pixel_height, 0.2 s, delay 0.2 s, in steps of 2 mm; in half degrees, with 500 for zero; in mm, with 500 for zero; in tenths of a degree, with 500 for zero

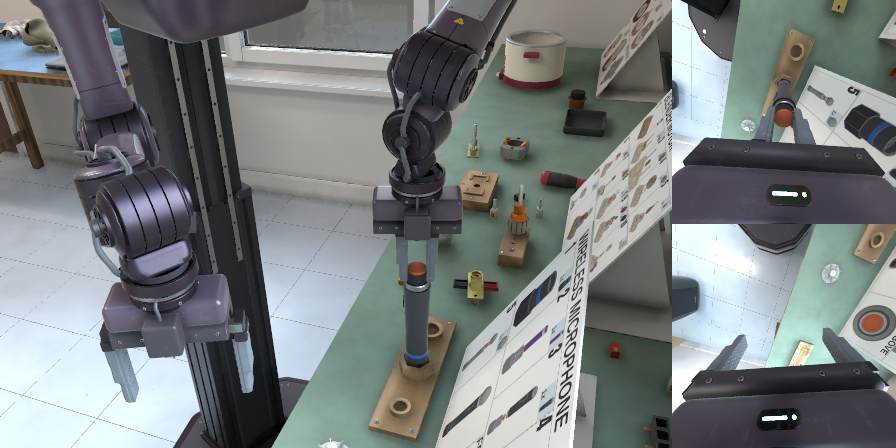R -183 480 481, 0 100 0, 100 0 5, 110. L 79 517 708, 0 100 0, 99 0 -10, 25. Base. Camera 1491, -3 52 85, 100 6 0

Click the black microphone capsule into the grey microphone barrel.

R188382505500500500500 L416276481500500500490 B500500500
